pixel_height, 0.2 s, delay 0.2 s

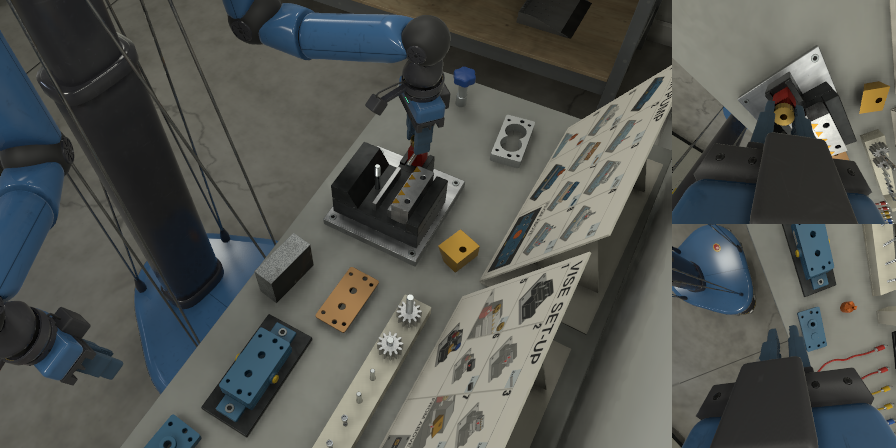R -369 809 341, 33 93 13, 74 -17 -65, 16. L 101 854 777, 0 100 0, 27 0 -96, 27. Base. Camera 973, -5 82 57, 100 6 0

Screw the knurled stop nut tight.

R105362164 L418139119500610500473 B500500500
